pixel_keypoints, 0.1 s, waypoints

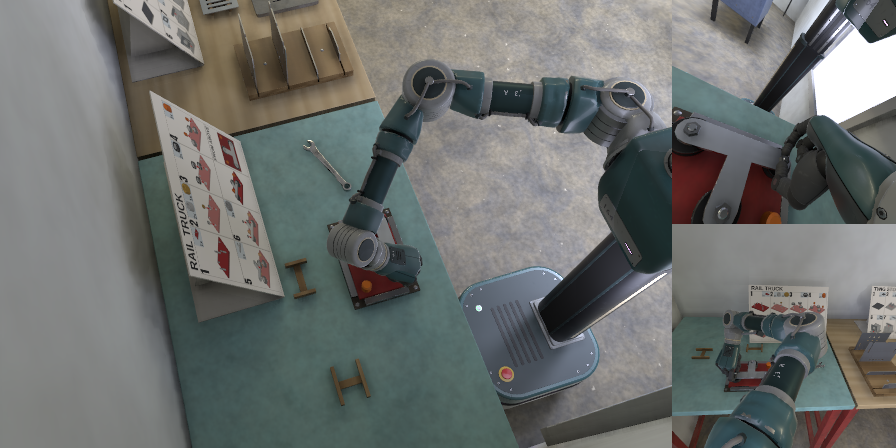R 132 100 1271, 0 42 91, 100 -6 3, 2, tips 19 34 106, 19 58 108, 7 45 62, -10 42 56, -22 41 51. Base. Camera 1245, 0 -42 -91

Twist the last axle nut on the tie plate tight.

R566537500556568501564568500t500508497i501492496m500499500r500500500l501499501 B500500500
